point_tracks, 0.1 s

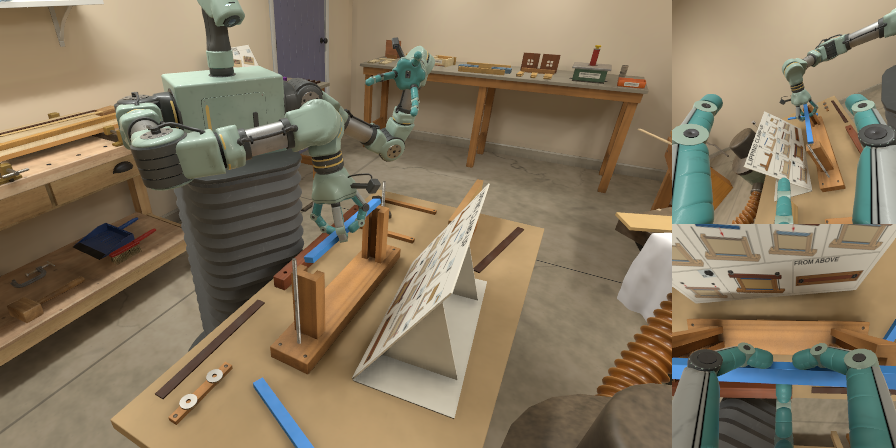R 17 25 872, 19 88 42, -85 37 -38, 26, tips 0 -22 132, 17 9 131, -20 11 133. L 166 -362 1073, -36 53 -77, -93 -17 32, 142, tips 0 82 147, 71 -41 147, -71 -41 147. Base. Camera 651, 0 -87 -50
0: (331.6, 181.9, 0.821)
1: (352.1, 230.7, 0.881)
2: (333.5, 239.1, 0.863)
3: (0.000, -0.022, 0.132)
4: (0.017, 0.009, 0.131)
5: (-0.020, 0.011, 0.133)
10: (409.3, 71.5, 1.165)
11: (369.1, 81.0, 1.098)
12: (430.8, 84.8, 1.047)
13: (0.000, 0.082, 0.147)
14: (0.071, -0.041, 0.147)
15: (-0.071, -0.041, 0.147)
base: (0.000, 0.000, 0.000)

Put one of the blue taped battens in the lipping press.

0: (327.8, 182.6, 0.822)
1: (348.2, 232.9, 0.875)
2: (335.5, 238.9, 0.863)
3: (0.000, -0.021, 0.131)
4: (0.015, 0.010, 0.130)
5: (-0.016, 0.008, 0.131)
10: (409.5, 71.5, 1.166)
11: (369.3, 81.1, 1.099)
12: (431.0, 84.9, 1.047)
